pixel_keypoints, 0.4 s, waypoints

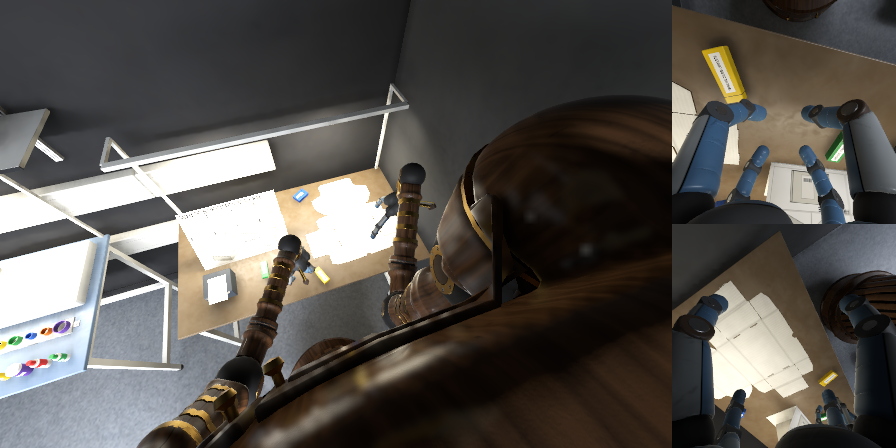R 242 -5 1018, 0 53 85, -83 47 -29, 195, tips 0 -110 179, 109 0 179, 0 109 179, -109 0 179. L -179 198 1109, -7 43 90, -25 87 -43, 74, tips 0 47 179, 47 0 179, 0 -47 179, -47 0 179. Base. Head -34 58. Camera 1122, 0 -53 -85

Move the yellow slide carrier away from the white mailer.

R563471500576479500536515500 L485555493483584489486550496t500502500i502500500m500498500r499500500 B500500500
